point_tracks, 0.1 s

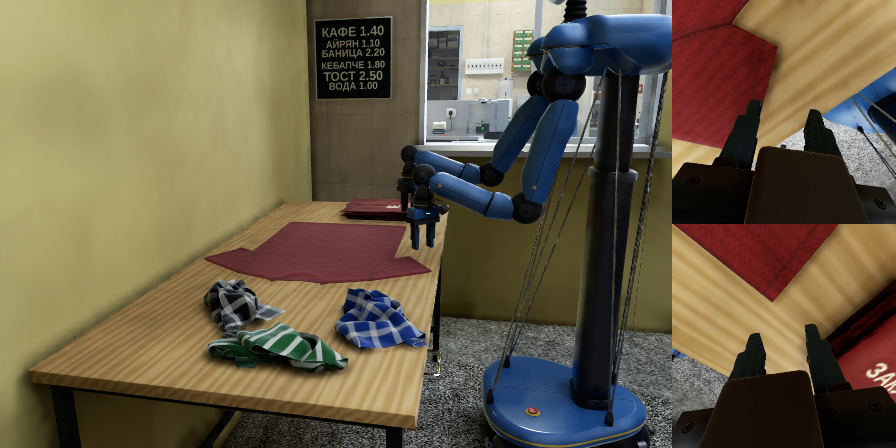R 297 -59 2204, 2 97 25, -61 -18 77, 42. L 280 66 1760, 2 97 25, 91 -12 40, 46. Base. Camera 1359, -2 -97 -25
0: (408.8, 179.1, 2.175)
1: (413.9, 209.7, 2.180)
2: (402.9, 207.2, 2.228)
10: (422.3, 207.2, 1.731)
11: (430.1, 242.0, 1.774)
12: (413.0, 244.8, 1.747)
base: (0.000, 0.000, 0.000)

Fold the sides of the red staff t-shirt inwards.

0: (407.1, 181.5, 2.166)
1: (413.1, 212.0, 2.174)
2: (400.4, 209.8, 2.216)
10: (421.4, 209.1, 1.715)
11: (430.2, 244.6, 1.753)
12: (411.3, 246.7, 1.736)
